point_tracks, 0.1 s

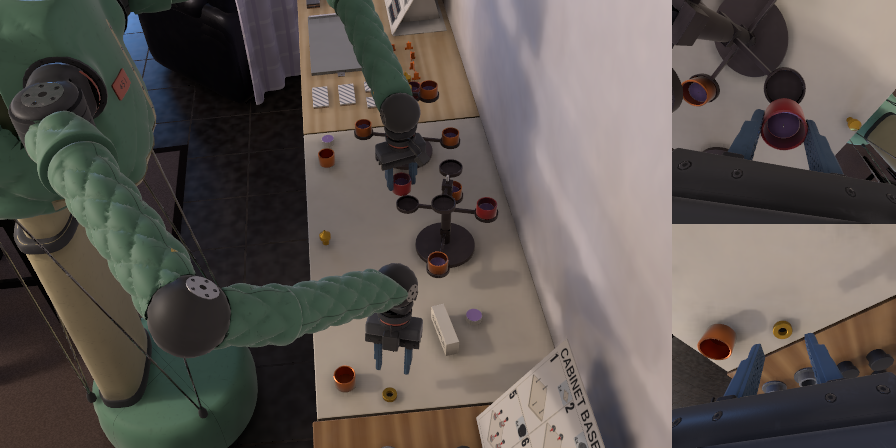R 120 297 1535, 2 85 52, 97 11 -22, 49. L 158 -102 1760, 8 69 72, -95 28 -17, 46. Base. Camera 1397, -8 -69 -72
0: (393.3, 319.6, 1.472)
1: (376.0, 361.6, 1.542)
2: (408.1, 366.7, 1.527)
10: (399.7, 142.6, 1.674)
11: (387.5, 184.4, 1.755)
12: (413.0, 177.0, 1.766)
base: (0.000, 0.000, 0.000)

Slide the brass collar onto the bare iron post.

0: (390.4, 331.6, 1.468)
1: (373.3, 373.2, 1.538)
2: (405.5, 378.4, 1.523)
10: (402.9, 143.8, 1.671)
11: (392.5, 185.1, 1.753)
12: (414.3, 178.7, 1.762)
